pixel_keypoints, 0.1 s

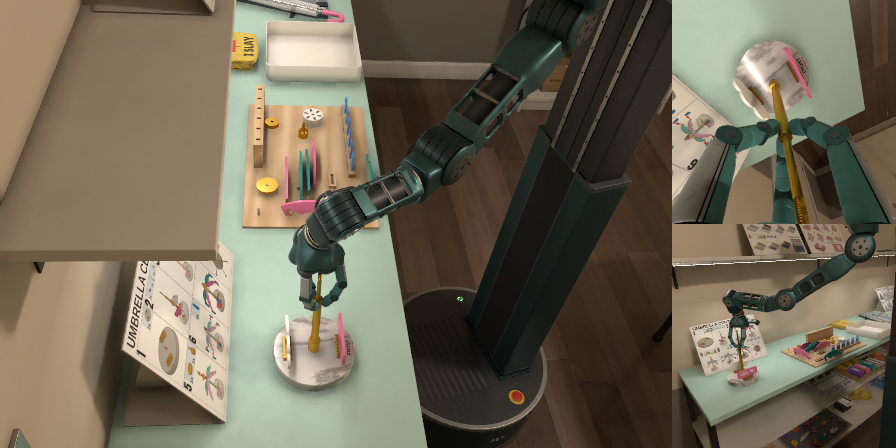R -35 143 1228, -1 82 57, 56 48 -67, 10, tips 0 -14 152, 12 7 152, -10 6 152. Base. Camera 1183, 7 -69 -72

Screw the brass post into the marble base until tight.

R486536501480605500482618501t500521489i476485483m522487484 B500500500
